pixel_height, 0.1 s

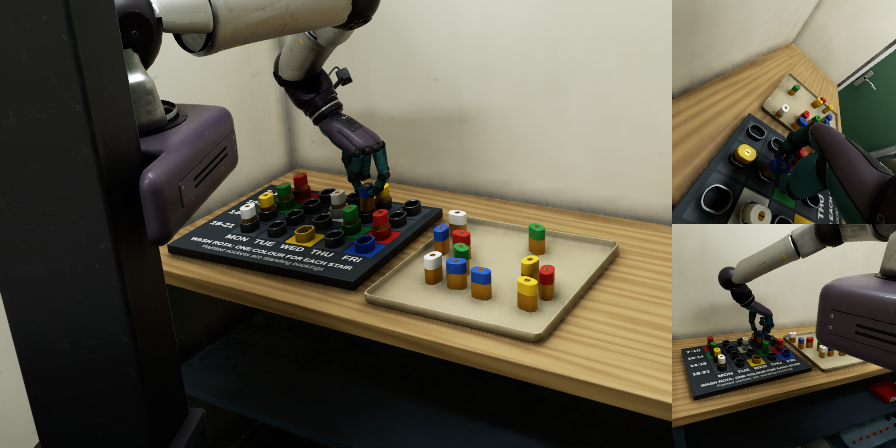R 4 547 1459, 0 100 0, 83 0 -56, 15, tips 15 32 124, 24 61 125, 6 62 125, -10 43 56, -22 41 51. Camera 629, -3 39 92, 100 9 0

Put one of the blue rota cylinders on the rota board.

R366195066500500500485t502513496i498492498m500495498r500500500l500500500
